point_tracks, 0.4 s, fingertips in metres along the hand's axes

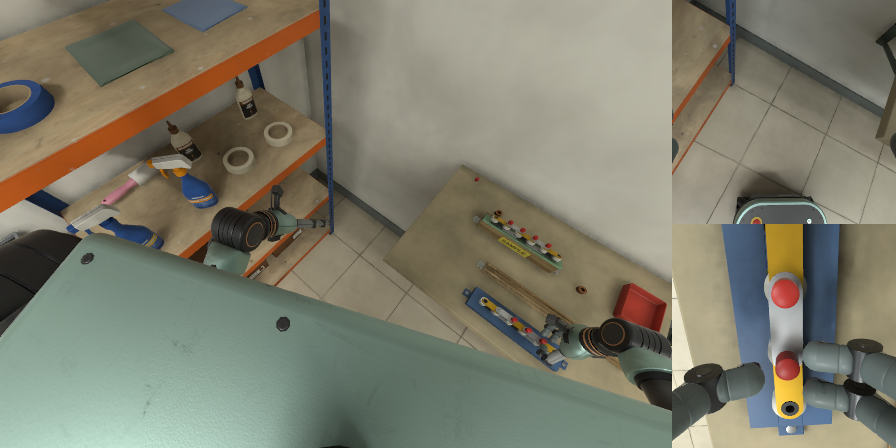R 583 332 704, 0 43 90, 66 -67 32, 20, tips 0 -19 129, 12 18 131, -12 18 131. L -97 -16 674, 34 -11 93, 93 18 -32, 126, tips 0 75 145, 12 -74 147, -12 -74 147. Base. Camera 1687, 0 -46 -89
0: (580.2, 340.7, 0.596)
1: (539.6, 347.0, 0.697)
2: (545.3, 335.2, 0.710)
3 thumb: (0.000, -0.019, 0.129)
4 index: (0.012, 0.018, 0.131)
5 middle: (-0.012, 0.018, 0.131)
10: (273.9, 221.7, 0.562)
11: (324.0, 221.8, 0.651)
12: (275.9, 212.6, 0.697)
13 thumb: (0.000, 0.075, 0.145)
14 index: (0.012, -0.074, 0.147)
15 middle: (-0.012, -0.074, 0.147)
base: (0.000, 0.000, 0.000)

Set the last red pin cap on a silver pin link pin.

0: (580.8, 317.7, 0.567)
1: (538.4, 327.8, 0.669)
2: (544.3, 315.9, 0.682)
3 thumb: (0.000, -0.020, 0.129)
4 index: (0.012, 0.019, 0.131)
10: (273.8, 221.8, 0.562)
11: (324.0, 221.8, 0.650)
12: (275.9, 212.7, 0.697)
